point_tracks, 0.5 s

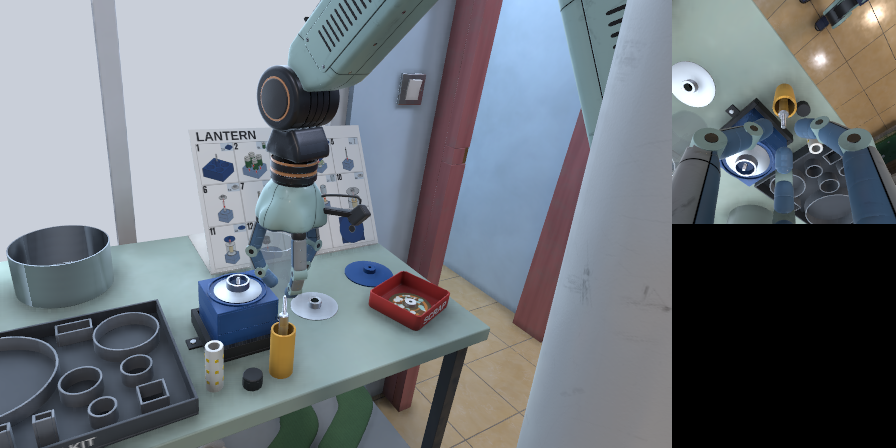R -69 79 635, -10 91 41, -63 26 -73, 26, tips 0 -21 147, 18 10 146, -18 10 147. Camera 503, 10 -91 -41
0: (291.0, 199.7, 0.586)
1: (297.3, 273.5, 0.652)
2: (274.2, 284.9, 0.619)
3: (0.000, -0.021, 0.147)
4: (0.018, 0.010, 0.146)
5: (-0.018, 0.010, 0.147)

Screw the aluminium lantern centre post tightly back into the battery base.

0: (290.4, 213.0, 0.594)
1: (296.7, 284.6, 0.659)
2: (273.7, 296.5, 0.626)
3: (0.000, -0.021, 0.146)
5: (-0.018, 0.011, 0.147)
